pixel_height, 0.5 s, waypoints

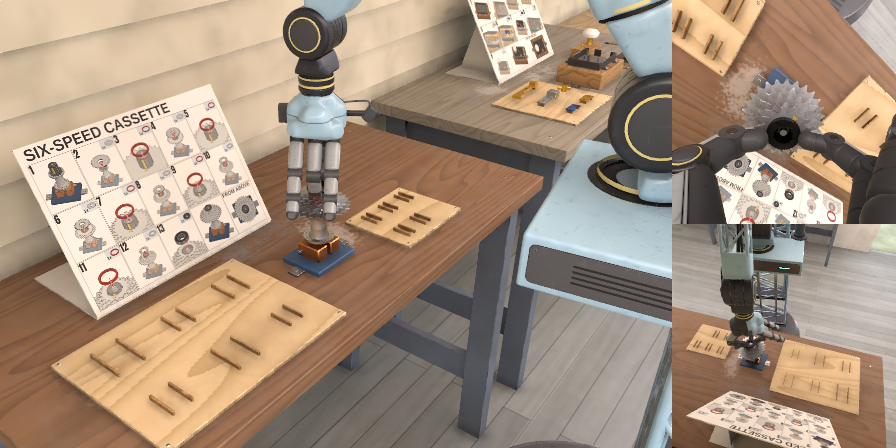R -33 547 1096, 0 100 0, -7 0 -100, 33, tips 0 -30 158, 30 124 158, 0 26 160, -30 124 158. Camera 693, 0 50 87, 100 0 0

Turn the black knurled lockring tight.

R316185145500594500484t500503499i500496504m500493498r500496504
